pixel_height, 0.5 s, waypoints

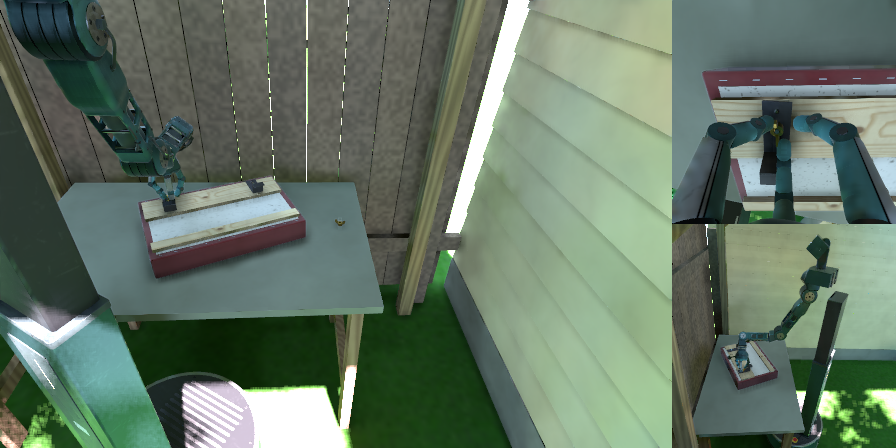R -508 709 1086, 0 100 -1, 100 0 -6, 27, tips 0 -22 153, 19 11 152, -18 11 153. Base. Camera 819, 3 59 81, 100 -5 0

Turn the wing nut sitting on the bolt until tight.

R170196110500569500501t500502499i500500500m497502501 B500500500
